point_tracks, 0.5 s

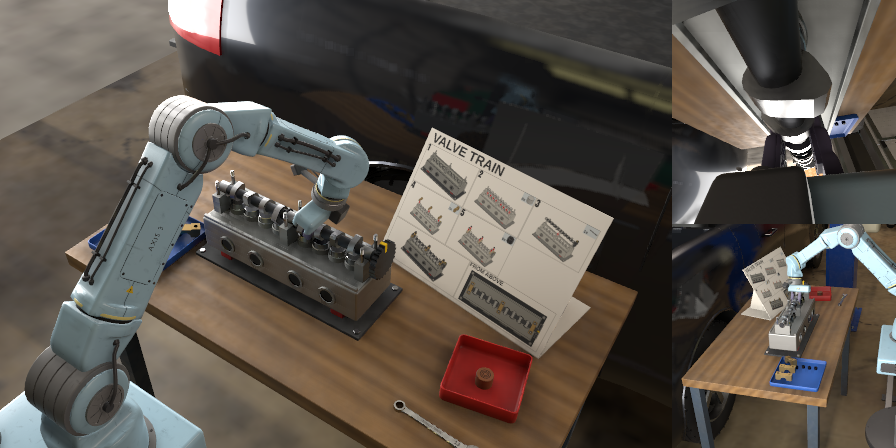R -39 5 1370, -27 61 75, -58 52 -63, 21. Base. Camera 1030, 0 -77 -64
0: (331.3, 187.1, 1.280)
1: (321.5, 220.1, 1.383)
2: (309.4, 230.8, 1.356)
base: (0.000, 0.000, 0.000)

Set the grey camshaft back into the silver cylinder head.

0: (331.0, 189.3, 1.283)
1: (323.3, 220.1, 1.390)
2: (306.8, 234.7, 1.354)
